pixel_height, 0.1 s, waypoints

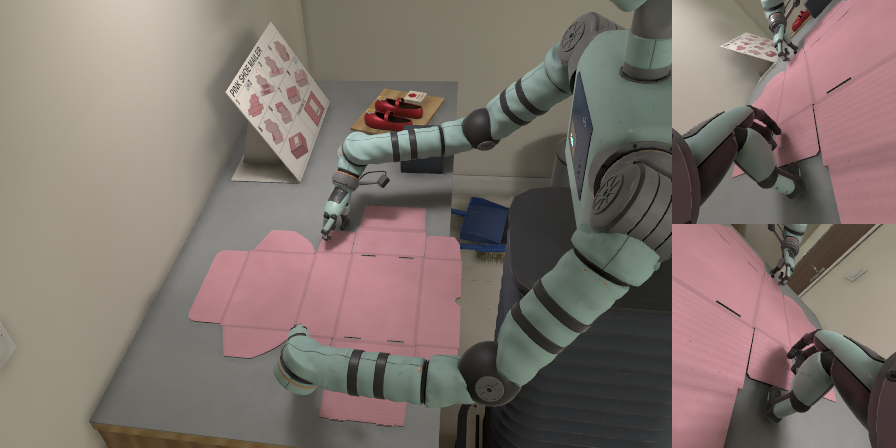R -80 934 1064, -11 98 -17, -54 -20 -82, 30, tips 12 10 91, 13 69 91, 5 37 63. L -139 934 717, -5 98 19, 24 20 -95, 30, tips 12 -10 91, 13 -69 91, 5 -37 63. Base. Camera 937, -5 64 76, 100 8 0

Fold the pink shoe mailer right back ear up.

R332238008499501500501t501499500i500500500m500500500 L303352008501500500501t501502500i500500501m500500500 B500500500
